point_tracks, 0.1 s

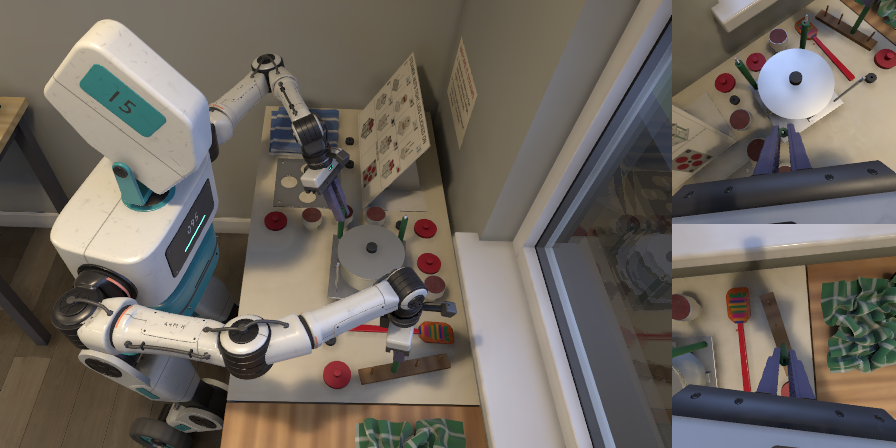R 141 283 1144, 5 64 76, -25 75 -61, 14. L 15 -27 1350, 31 73 60, -49 67 -56, 14. Base. Camera 1172, 5 -62 -78
0: (401.6, 324.5, 1.053)
1: (400.3, 344.3, 1.155)
2: (397.6, 358.3, 1.134)
10: (325.9, 176.3, 1.277)
11: (337.4, 216.9, 1.340)
12: (343.8, 208.4, 1.359)
base: (0.000, 0.000, 0.000)

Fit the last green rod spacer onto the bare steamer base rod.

0: (401.6, 324.3, 1.052)
1: (399.8, 347.0, 1.150)
2: (398.3, 355.2, 1.137)
10: (325.4, 180.4, 1.290)
11: (335.8, 222.0, 1.349)
12: (344.4, 210.5, 1.375)
